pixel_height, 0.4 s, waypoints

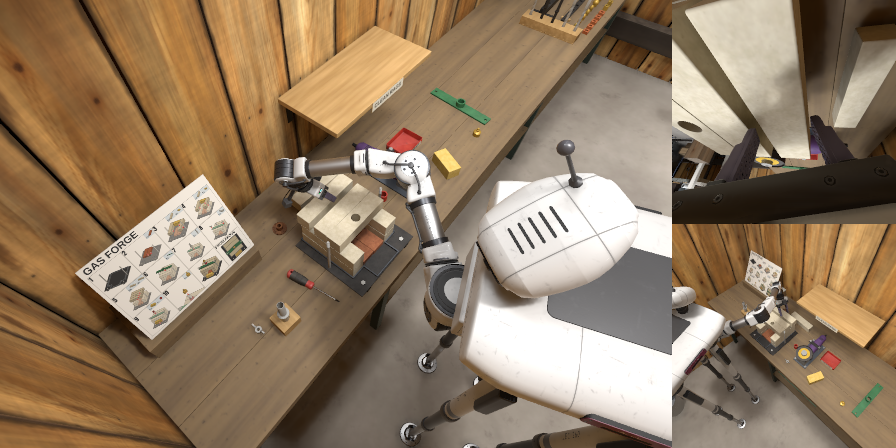R -53 1074 792, 47 84 26, -75 23 63, 64. Base. Camera 1252, -1 85 53, 100 1 0

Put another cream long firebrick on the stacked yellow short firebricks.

R325193183493499492500 B500500500
